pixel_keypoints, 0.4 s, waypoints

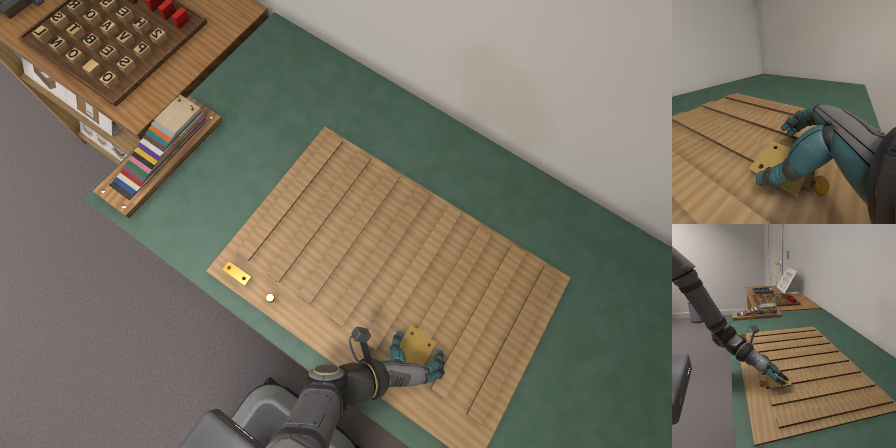R 153 226 784, 37 -33 87, 89 41 -22, 65, tips 13 0 105, 18 78 105, 4 79 105. Base. Camera 1702, 4 -34 -94

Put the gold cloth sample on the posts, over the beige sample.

R562745529556666526600700525t500499500i500500500m500500500
